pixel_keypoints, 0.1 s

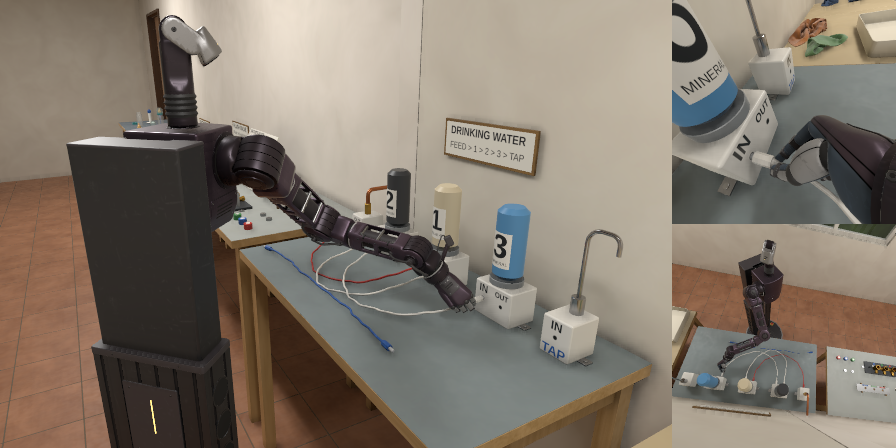R 340 195 1246, 53 47 71, 45 56 -70, 0, tips 13 31 105, 14 47 106, 6 37 62, -8 34 56, -18 33 50. Base. Camera 636, -1 -95 -32

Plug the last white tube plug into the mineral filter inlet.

R615585501t500507499i501492498m500500500r500500500l500500500 B500500500
